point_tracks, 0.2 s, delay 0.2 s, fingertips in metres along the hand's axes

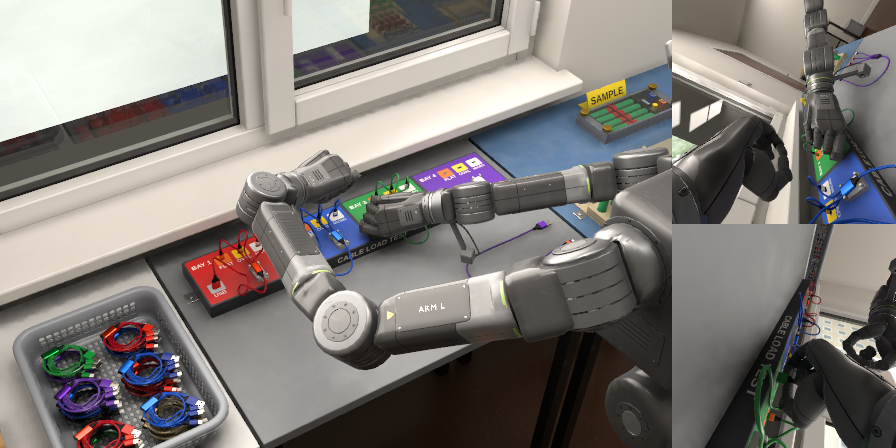R 72 -14 1701, -46 -13 88, -86 33 -40, 0, tips 11 37 104, 18 59 108, 7 43 66, -10 41 58, -21 40 53. L 8 -62 1594, 19 14 97, -80 59 7, 0, tips 17 -40 105, 19 -51 107, 6 -44 68, -10 -42 60, -22 -40 55. Base. Camera 1160, 0 -75 -67
0: (404.5, 223.6, 1.595)
1: (376.2, 214.1, 1.705)
2: (367.6, 217.5, 1.697)
3 thumb: (0.011, 0.037, 0.104)
4 index: (0.018, 0.059, 0.108)
5 middle: (0.007, 0.043, 0.066)
6 ring: (-0.010, 0.041, 0.058)
7 little: (-0.021, 0.040, 0.053)
10: (326.3, 176.3, 1.478)
11: (335.3, 192.3, 1.595)
12: (344.1, 185.8, 1.594)
13 thumb: (0.017, -0.040, 0.105)
14 index: (0.019, -0.051, 0.107)
15 middle: (0.006, -0.044, 0.068)
16 ring: (-0.010, -0.042, 0.060)
17 little: (-0.022, -0.040, 0.055)
base: (0.000, 0.000, 0.000)

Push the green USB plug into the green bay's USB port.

0: (403.6, 223.2, 1.597)
1: (376.2, 213.8, 1.707)
2: (367.6, 217.3, 1.700)
3 thumb: (0.017, 0.034, 0.106)
4 index: (0.018, 0.059, 0.106)
5 middle: (0.007, 0.043, 0.072)
6 ring: (-0.010, 0.040, 0.064)
7 little: (-0.022, 0.040, 0.055)
10: (325.7, 176.2, 1.479)
11: (334.1, 192.7, 1.596)
12: (344.0, 185.4, 1.594)
13 thumb: (0.017, -0.032, 0.106)
14 index: (0.019, -0.061, 0.108)
15 middle: (0.006, -0.044, 0.070)
16 ring: (-0.010, -0.041, 0.063)
17 little: (-0.022, -0.040, 0.058)
